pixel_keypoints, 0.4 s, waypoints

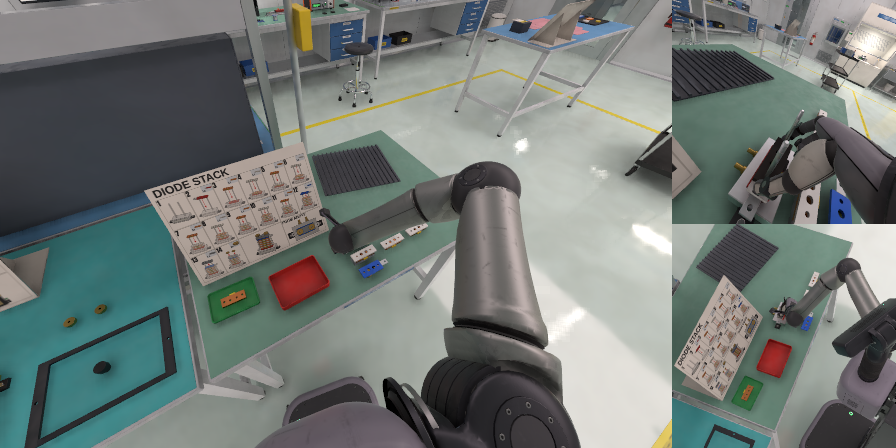R 54 24 753, -24 22 95, 87 -39 31, 42, tips 13 1 105, 13 74 106, 6 37 53, -9 36 47. Base. Head -18 52. Camera 672, 0 -61 -79

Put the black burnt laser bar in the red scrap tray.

R530493485510511490522502484t501518500i501483500m500500501r500500501 B500500500 E500499
